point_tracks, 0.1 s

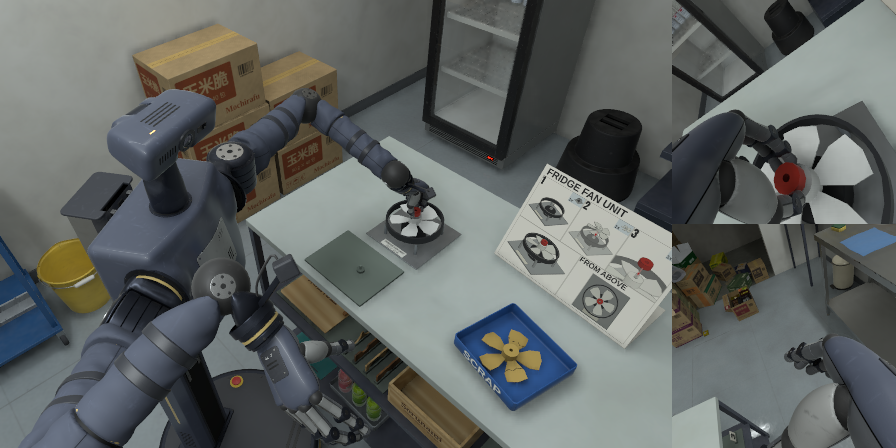R 23 218 699, 75 33 57, 11 79 -60, 96, tips 15 -12 123, 21 106 124, 4 106 125, -13 107 122, -28 104 102. L 239 -40 1558, 3 72 69, -63 55 -55, 24, tips 16 -26 125, 24 -65 125, 6 -65 125, -10 -40 61, -21 -40 56. Base. Camera 1961, -4 -72 -69
0: (279.1, 370.8, 0.630)
1: (346.6, 345.2, 0.734)
2: (357.8, 430.3, 0.664)
3: (0.015, -0.012, 0.123)
4: (0.021, 0.106, 0.124)
5: (0.004, 0.106, 0.125)
6: (-0.013, 0.107, 0.122)
7: (-0.028, 0.104, 0.102)
10: (418.2, 178.0, 1.475)
11: (410.8, 213.4, 1.546)
12: (418.9, 205.6, 1.570)
13: (0.016, -0.026, 0.125)
14: (0.024, -0.065, 0.125)
15: (0.006, -0.065, 0.125)
16: (-0.010, -0.040, 0.061)
17: (-0.021, -0.040, 0.056)
base: (0.000, 0.000, 0.000)

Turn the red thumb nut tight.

0: (279.5, 370.9, 0.630)
1: (347.0, 345.4, 0.734)
2: (358.1, 430.5, 0.664)
10: (418.0, 177.7, 1.475)
11: (410.9, 210.5, 1.554)
12: (419.4, 207.6, 1.562)
13: (0.016, -0.043, 0.121)
14: (0.023, -0.057, 0.123)
15: (0.006, -0.060, 0.123)
16: (-0.010, -0.040, 0.058)
17: (-0.021, -0.040, 0.054)
